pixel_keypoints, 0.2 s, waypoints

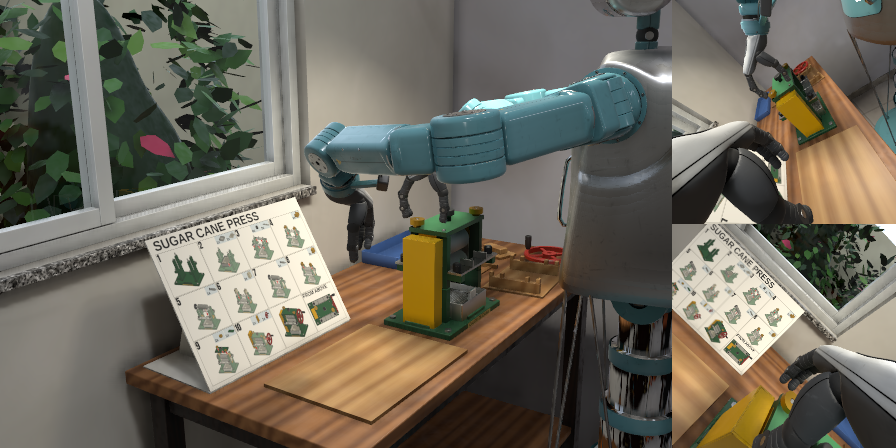R 183 -21 1572, 2 97 25, -81 -13 57, 69, tips 15 4 125, 21 88 125, 4 89 125. L 42 43 1356, 3 97 26, -28 25 -93, 60, tips 15 -9 124, 21 -85 125, 4 -84 125. Base. Camera 647, -2 -97 -26

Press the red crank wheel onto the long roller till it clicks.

R597373512610461517580454510t500510500i500489500m500488500 L521437500516545498528525502t500500500i500500500m500500500
